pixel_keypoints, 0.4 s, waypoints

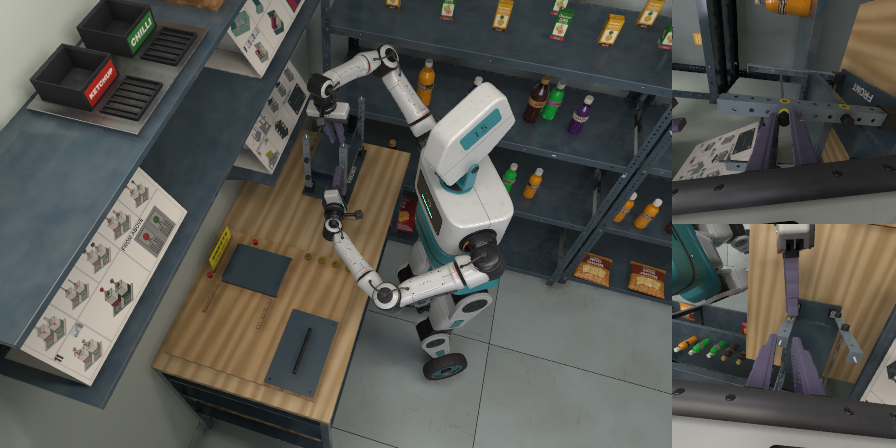R 5 -285 1806, 20 47 86, -94 -15 30, 22. L 14 -186 1933, 10 -79 60, 26 60 76, 17. Base. Camera 1727, -1 -55 -83

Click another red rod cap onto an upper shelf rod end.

R493338500 L500458501504423498503417504 B500500500
